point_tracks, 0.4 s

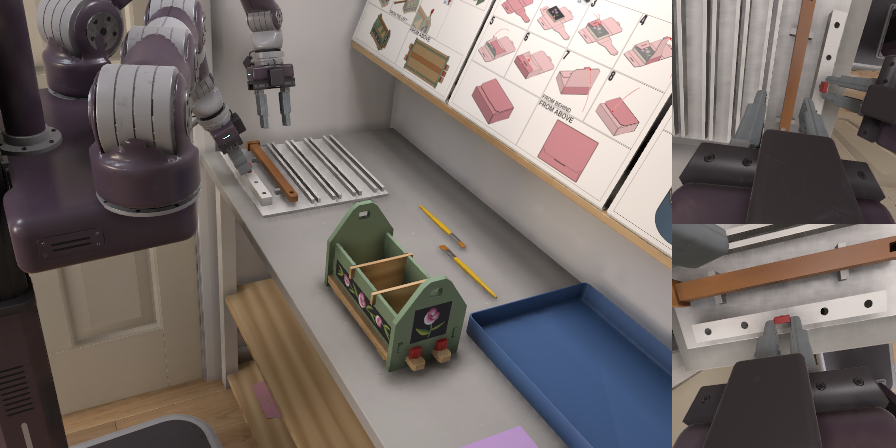R -209 -130 1469, 34 69 65, 42 51 -75, 17. L -136 -229 1480, 8 97 24, -91 17 -39, 41. Base. Camera 734, 7 -84 -53
0: (216.6, 121.9, 1.392)
1: (238.4, 160.7, 1.483)
2: (243.6, 168.0, 1.455)
10: (268.6, 65.6, 1.451)
11: (261.3, 122.1, 1.469)
12: (287.0, 119.0, 1.492)
base: (0.000, 0.000, 0.000)

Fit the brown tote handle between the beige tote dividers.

0: (216.1, 109.7, 1.377)
1: (239.3, 151.2, 1.462)
2: (242.1, 155.1, 1.447)
10: (268.6, 65.6, 1.451)
11: (261.3, 122.0, 1.468)
12: (286.9, 119.0, 1.492)
